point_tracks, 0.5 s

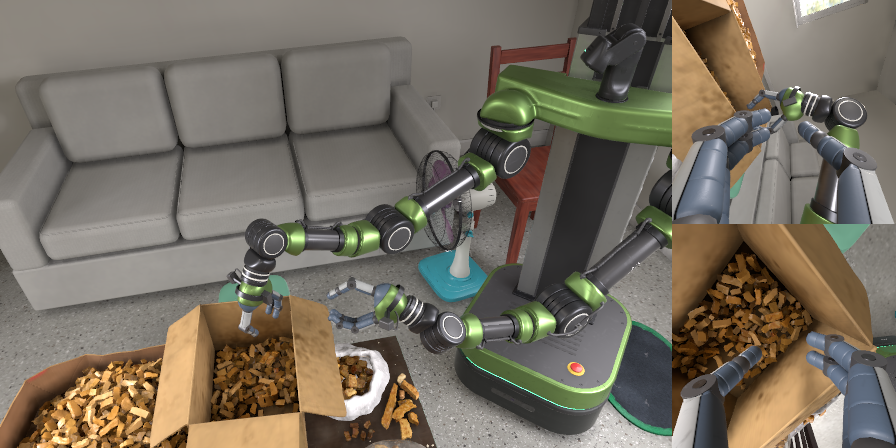R -176 234 1193, 7 72 70, 55 -61 57, 49, tips 0 -33 145, 12 33 147, -12 32 147. L -2 175 1060, -98 5 17, -10 -95 -29, 30, tips 0 24 145, 12 -23 146, -12 -23 146. Camera 1078, -5 -80 -60
0: (253.1, 289.2, 1.110)
1: (253.1, 330.5, 1.174)
2: (271.2, 310.0, 1.213)
3: (0.000, -0.033, 0.145)
4: (0.012, 0.033, 0.147)
5: (-0.012, 0.032, 0.147)
10: (390.2, 303.2, 1.039)
11: (332.9, 294.1, 1.053)
12: (335.2, 315.0, 1.067)
13: (0.000, 0.024, 0.145)
14: (0.012, -0.023, 0.146)
15: (-0.012, -0.023, 0.146)

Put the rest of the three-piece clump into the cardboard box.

0: (252.2, 261.9, 1.070)
1: (252.6, 306.1, 1.134)
2: (271.2, 285.7, 1.173)
3: (0.000, -0.034, 0.146)
4: (0.012, 0.032, 0.147)
10: (390.1, 303.2, 1.040)
11: (332.8, 294.1, 1.053)
12: (335.2, 315.1, 1.067)
13: (0.000, 0.025, 0.145)
